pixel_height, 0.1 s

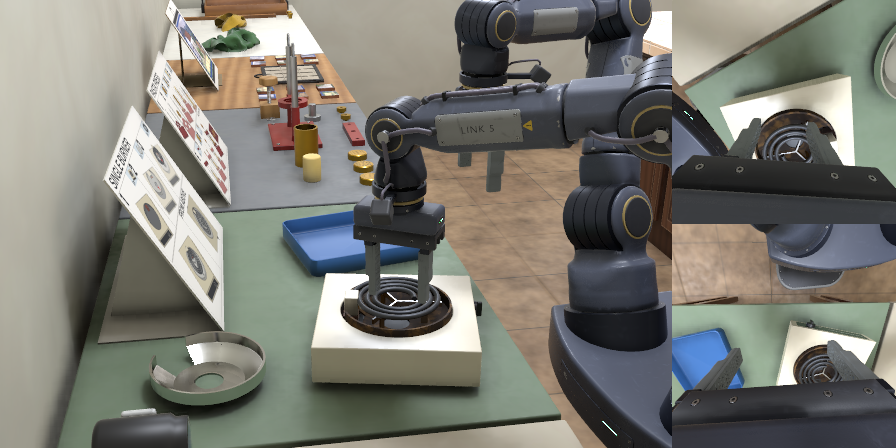R 211 419 1204, 0 100 0, 21 0 -98, 110. L 75 511 993, 1 100 0, -92 1 39, 58. Base. Camera 653, -1 39 92, 100 2 0

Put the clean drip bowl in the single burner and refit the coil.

R477170235 L376275137500472501500 B500500500
